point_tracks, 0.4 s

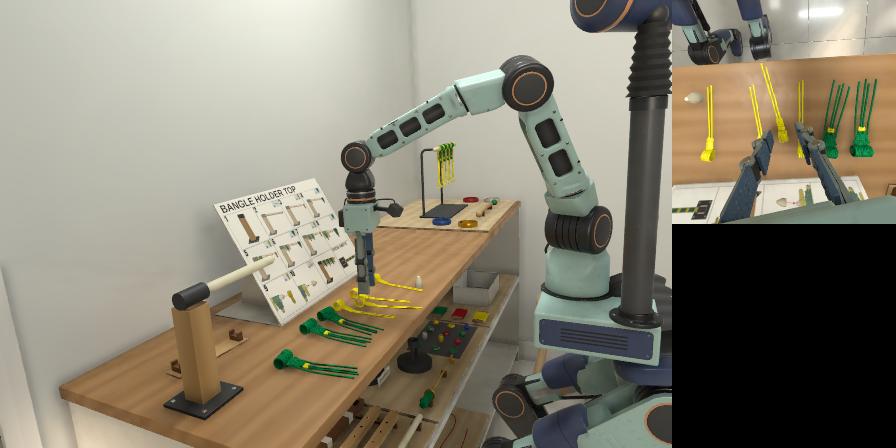R 69 128 1082, 7 97 22, -30 23 -93, 40. Base. Camera 423, -8 -97 -21
0: (362.2, 228.1, 1.056)
1: (368.5, 275.3, 1.110)
2: (362.2, 284.2, 1.054)
base: (0.000, 0.000, 0.000)

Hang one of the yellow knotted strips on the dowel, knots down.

0: (362.3, 229.6, 1.057)
1: (368.6, 276.6, 1.111)
2: (362.2, 285.6, 1.055)
